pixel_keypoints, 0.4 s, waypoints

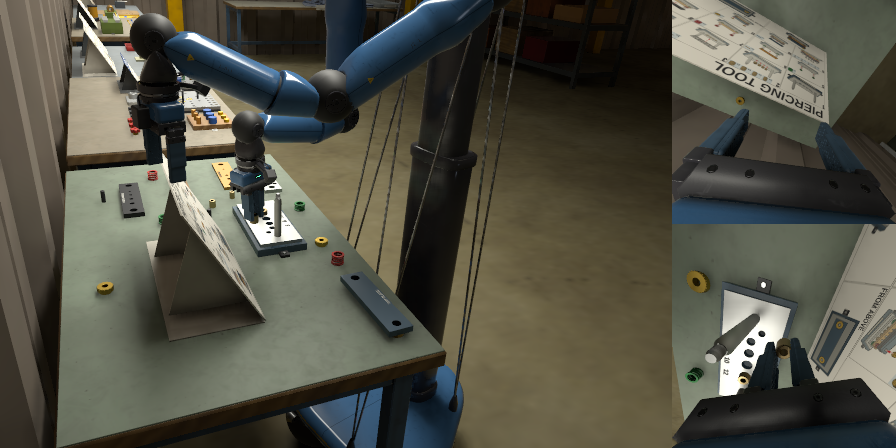R -205 -26 1371, -1 88 47, -66 35 -67, 21. L -309 -105 998, -5 89 44, 61 38 -69, 94. Base. Camera 691, 5 -89 -44

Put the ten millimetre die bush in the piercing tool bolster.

R419409564424471554416474566 L324315500 B500500500
